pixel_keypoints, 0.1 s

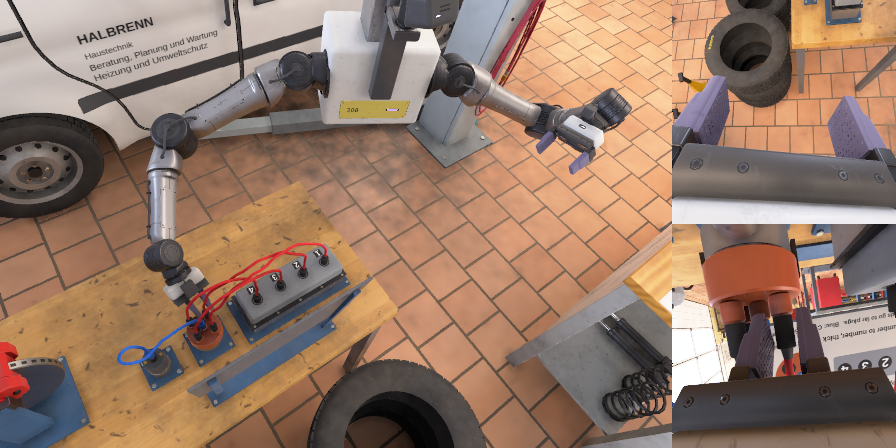R -351 223 1144, 47 82 31, 71 -57 42, 23. L 571 -173 1119, -70 70 12, -49 -60 63, 94. Camera 1263, 11 -53 -84

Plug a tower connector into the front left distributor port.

R339568500357631498374613501 L754348500
